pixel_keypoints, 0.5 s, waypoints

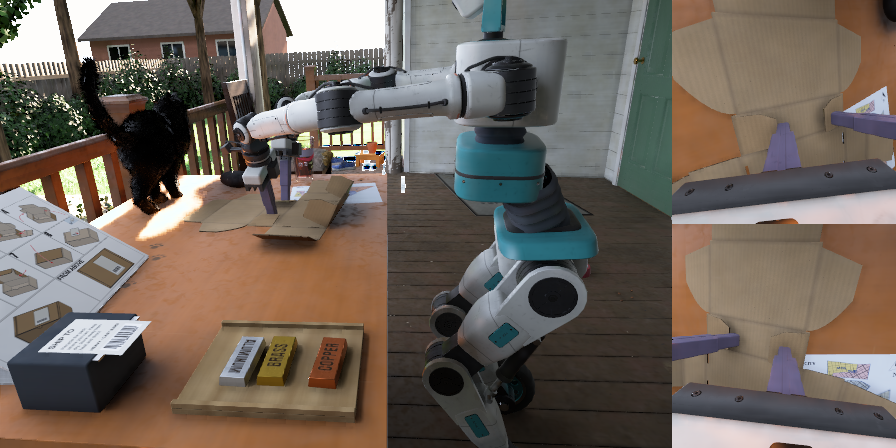R -150 -82 1356, -2 99 11, 22 -10 97, 0. L -176 -33 1256, 11 75 65, 19 -66 73, 0. Base. Camera 413, -5 -94 -35

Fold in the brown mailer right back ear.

R437385511432445514434444513 L429419495442463506434484483 B500500500
